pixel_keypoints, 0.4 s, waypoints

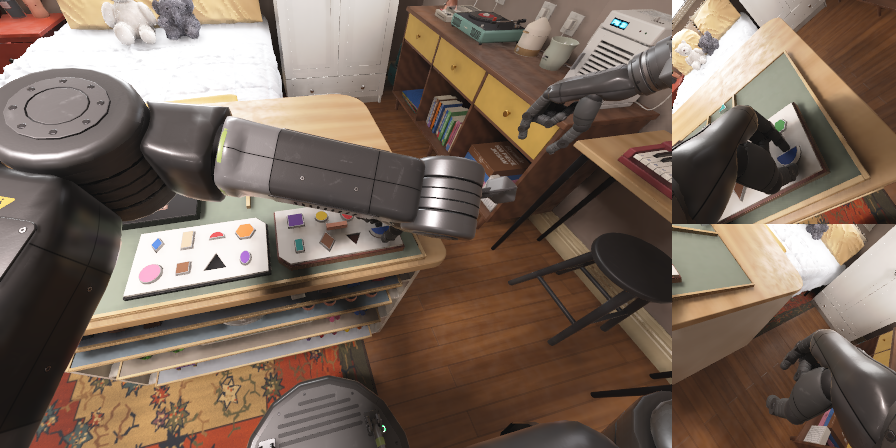R 386 -161 480, -3 61 79, -61 -64 47, 24, tips 15 20 124, 15 74 126, 6 43 74, -10 40 66, -22 39 60. L 85 9 466, -3 60 80, 24 78 -57, 9, tips 15 -30 124, 15 -63 125, 6 -45 63, -10 -43 56, -22 -42 51. Base. Camera 418, 3 -60 -80

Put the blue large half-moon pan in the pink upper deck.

R752270500713382497687363502t500501500i499500500m500500500r500500500l501499498 L554409465543499467537477476t500501500i500497500m500500504r500501503l500501502 B500499500
